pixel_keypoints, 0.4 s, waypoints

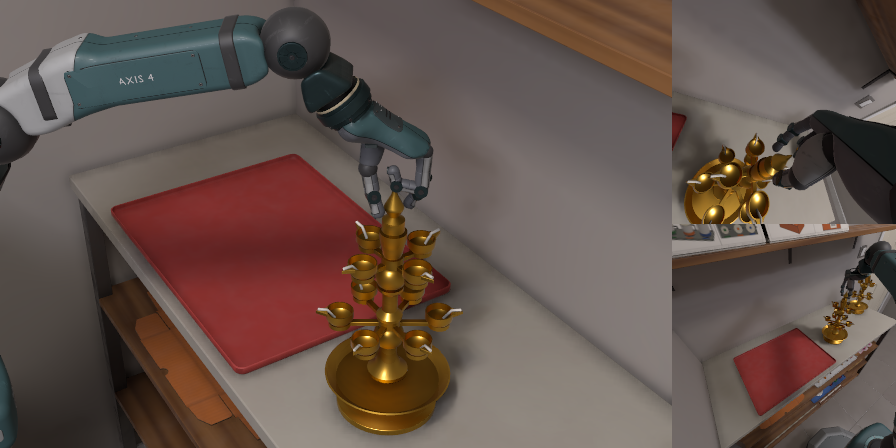R 70 -25 1153, 0 84 55, 100 3 -4, 11, tips 4 28 125, 27 65 125, 7 44 70. Base. Camera 930, 0 -83 -55

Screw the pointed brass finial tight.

R561332500549467500566468500t508517499i497482496m500500500 B500500500
